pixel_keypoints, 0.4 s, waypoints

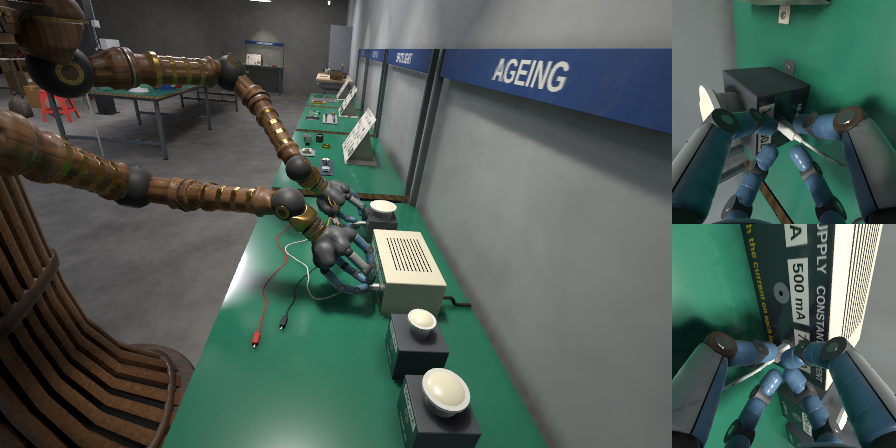R 83 145 828, 69 68 24, 38 -7 -92, 17, tips 0 -24 176, 12 -3 170, -2 13 171, -21 5 175. L 79 -19 1130, 69 55 47, -35 82 -45, 34, tips 0 29 178, 25 1 177, -1 -24 176, -27 -2 178. Camera 586, 8 -87 -48

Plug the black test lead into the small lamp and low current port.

R478509507503567483505570455t500495503i516503508m501514507r493495503 L489443500509480519510457525t500501500i504499503m500496503r499501501
